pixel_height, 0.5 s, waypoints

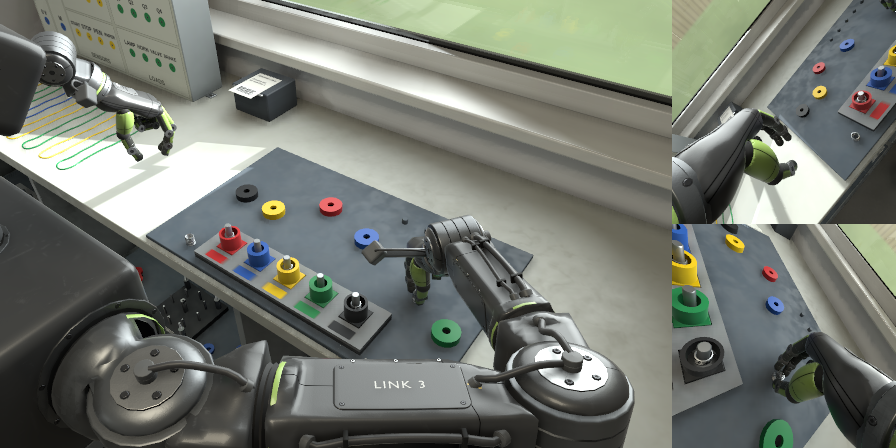R 118 677 621, -1 100 -1, -5 1 100, 11, tips 15 32 125, 24 59 126, 6 57 126, -10 40 66, -22 39 59. L -353 550 863, -1 100 -1, -84 -1 -54, 31, tips 15 -24 124, 24 -70 125, 6 -70 125, -10 -40 66, -21 -39 60. Base. Camera 709, -2 65 76, 100 2 0

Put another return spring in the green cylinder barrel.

R417290032500500500489t501513496i498495498m500494496r500500496l501500497 L150149158t500500500m500500500r500500500l500500500 B500500500
